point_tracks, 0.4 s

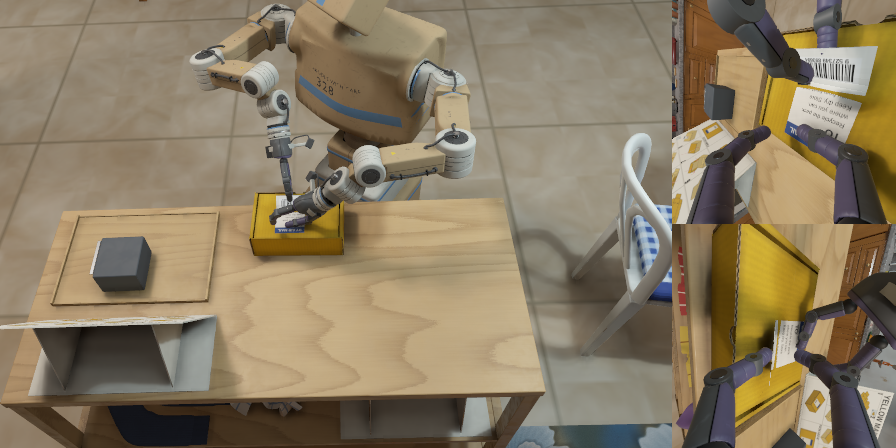R -121 -76 1554, 16 98 12, 4 11 -99, 24, tips 0 -21 147, 0 19 147. L -136 -3 1512, -68 36 64, 72 16 68, 29, tips 0 23 146, 0 -23 146. Base. Camera 2163, -4 -59 -81
0: (280.6, 148.2, 1.539)
1: (288.8, 193.4, 1.576)
2: (288.2, 194.5, 1.532)
3: (0.000, -0.021, 0.147)
4: (0.000, 0.019, 0.147)
10: (312.6, 203.6, 1.435)
11: (288.9, 223.2, 1.529)
12: (273.7, 220.0, 1.495)
13: (0.000, 0.023, 0.146)
14: (0.000, -0.023, 0.146)
base: (0.000, 0.000, 0.000)

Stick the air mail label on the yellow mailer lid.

0: (280.9, 148.0, 1.536)
1: (289.1, 193.3, 1.570)
2: (288.5, 194.5, 1.532)
3: (0.000, -0.016, 0.144)
10: (312.8, 206.4, 1.439)
11: (291.4, 226.5, 1.537)
12: (272.2, 222.6, 1.494)
13: (0.000, 0.036, 0.149)
14: (0.000, -0.024, 0.147)
